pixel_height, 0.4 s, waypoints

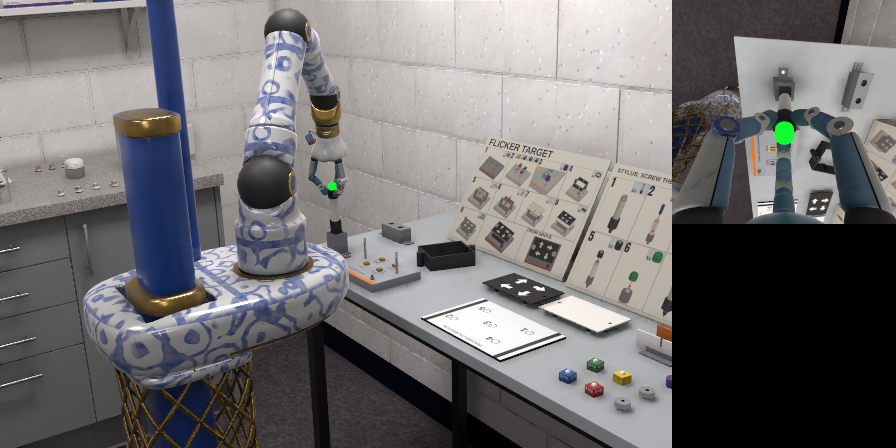R -38 531 2032, 2 99 15, 100 -3 7, 20, tips 0 -17 146, 16 9 145, -17 9 146. Base. Camera 712, -2 29 96, 100 5 0

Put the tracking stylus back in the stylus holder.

R331190177500500500485t500517491i478488487m522486486 B500500500
